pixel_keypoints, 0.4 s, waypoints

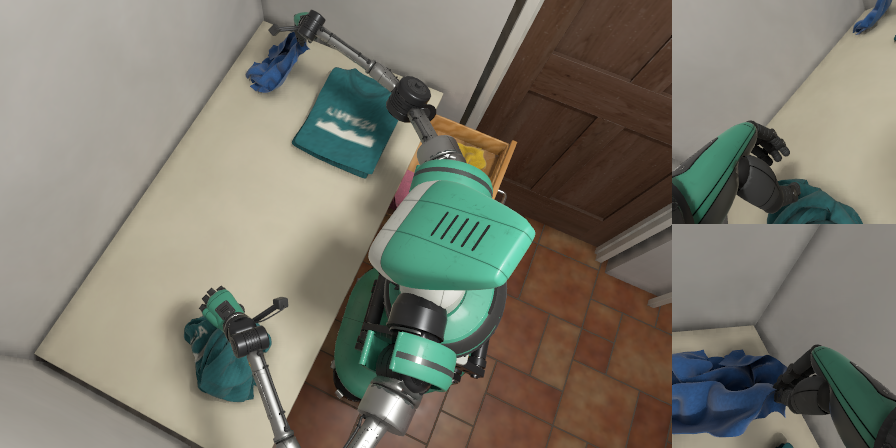R -108 -575 1533, -6 30 95, -16 -94 29, 0, tips 14 43 125, 22 53 126, 5 51 126, -13 47 122, -28 49 110. L -261 201 1197, -14 24 96, 67 74 -9, 38, tips 15 -20 124, 21 -73 125, 4 -73 125, -12 -74 122, -28 -76 109. Base. Camera 2187, 2 -35 -93

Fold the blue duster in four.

R456171433455213441452199439t506539478i498478489m500487493l501500500 L389611497399630498386606497t500500500i500500500m500500500r500500500l500500500 B500500500
